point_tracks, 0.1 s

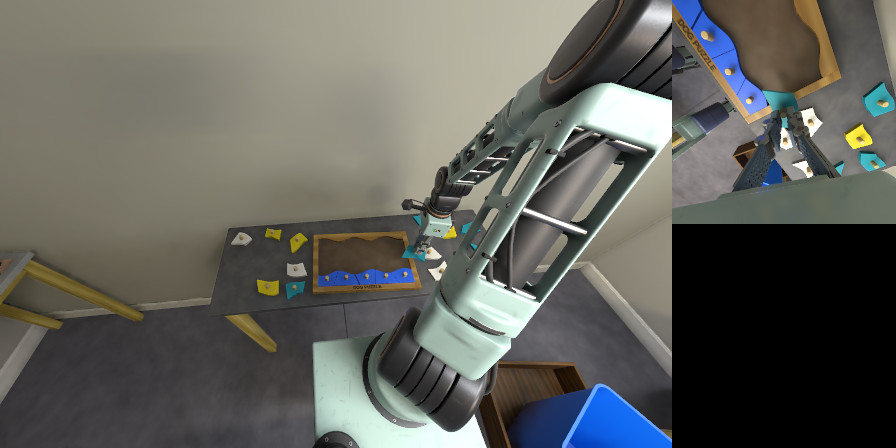R 273 76 751, 0 63 78, 17 -77 62, 11. Base. Camera 741, 0 -62 -78
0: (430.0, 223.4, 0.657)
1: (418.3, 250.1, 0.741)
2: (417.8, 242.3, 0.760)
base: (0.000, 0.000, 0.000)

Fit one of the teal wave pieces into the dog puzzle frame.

0: (421.5, 226.5, 0.657)
1: (412.1, 252.3, 0.743)
2: (409.3, 245.7, 0.759)
